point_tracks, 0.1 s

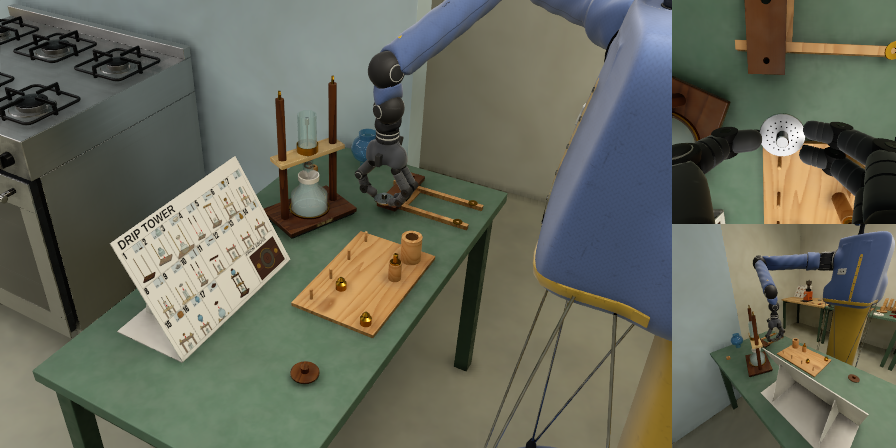R 129 -67 1922, 0 82 57, 85 30 -44, 42, tips 0 -36 159, 15 30 160, -15 29 160. Base. Camera 1136, 0 -82 -57
0: (385.4, 158.4, 1.854)
1: (373.4, 194.5, 1.936)
2: (393.9, 201.2, 1.908)
3: (0.000, -0.036, 0.159)
4: (0.015, 0.030, 0.160)
5: (-0.015, 0.029, 0.160)
base: (0.000, 0.000, 0.000)

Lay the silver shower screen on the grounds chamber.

0: (377.8, 144.2, 1.817)
1: (369.3, 182.0, 1.897)
2: (384.1, 188.0, 1.873)
3: (0.000, -0.031, 0.158)
4: (0.015, 0.026, 0.159)
5: (-0.015, 0.025, 0.159)
